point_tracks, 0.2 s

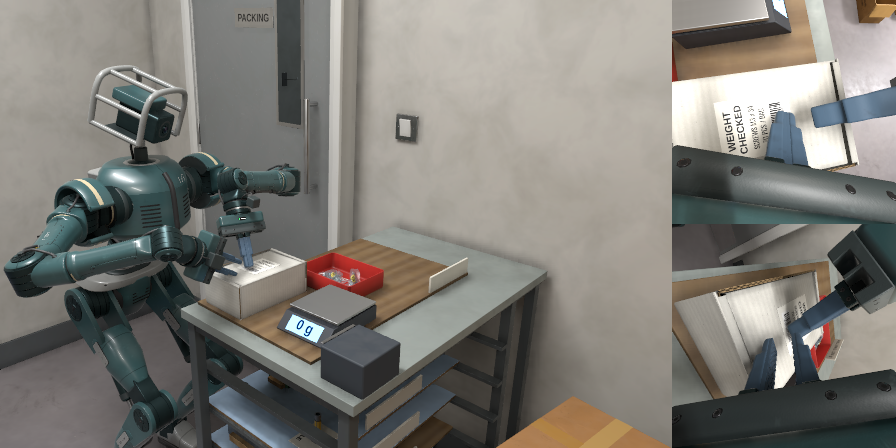R -247 103 1382, 53 29 80, 36 -93 10, 19. L -217 95 1418, 22 97 -15, -90 14 -41, 0. Base. Camera 664, 2 -95 -32
0: (196.6, 253.3, 1.287)
1: (229.5, 273.2, 1.381)
2: (235.7, 258.0, 1.384)
10: (238.1, 214.6, 1.436)
11: (243.4, 262.0, 1.414)
12: (251.2, 260.7, 1.422)
base: (0.000, 0.000, 0.000)

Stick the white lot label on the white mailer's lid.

0: (192.5, 243.3, 1.276)
1: (221.9, 272.9, 1.367)
2: (237.3, 243.6, 1.370)
10: (237.8, 197.1, 1.436)
11: (237.9, 245.7, 1.409)
12: (260.9, 240.7, 1.434)
